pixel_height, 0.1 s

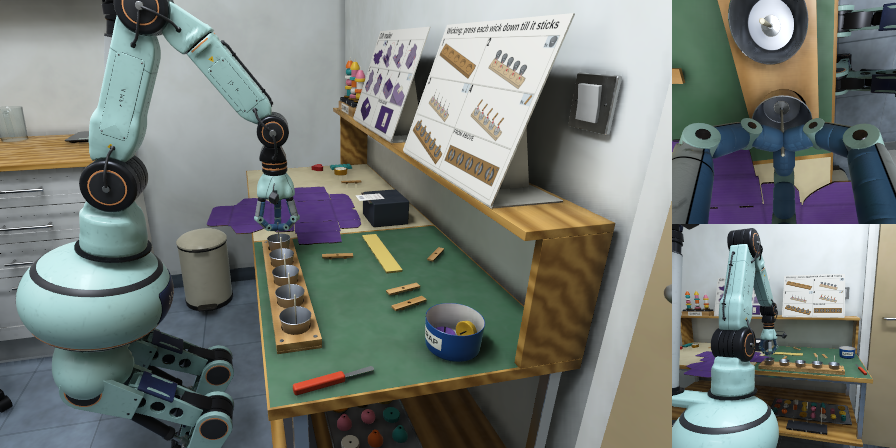R -151 434 1036, -2 100 1, -90 -2 43, 0, tips 0 -9 132, 6 3 133, -7 4 133. Base. Camera 503, 0 38 93, 100 1 0

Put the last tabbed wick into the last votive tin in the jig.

R277229068500500500500t500501499i499500500m501500500 B500500500
